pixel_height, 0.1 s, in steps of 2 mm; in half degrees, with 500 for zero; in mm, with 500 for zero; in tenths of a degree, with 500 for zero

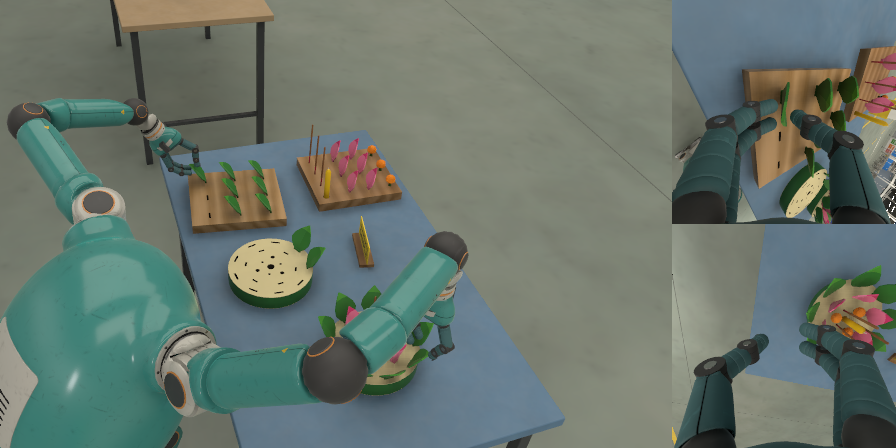R 243 996 839, 0 100 -1, -61 1 79, 34, tips 0 -26 146, 12 25 147, -12 25 147. L -328 1177 1609, 57 81 14, 79 -59 17, 14, tips 0 16 145, 12 -15 147, -12 -15 147. Base. Camera 2024, 5 65 76, 100 -8 0

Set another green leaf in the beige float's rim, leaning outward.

R423343514500500500499t500500500i500500500m500500500 L192167420500500500492t500496500i500505500m500505500 B500500500
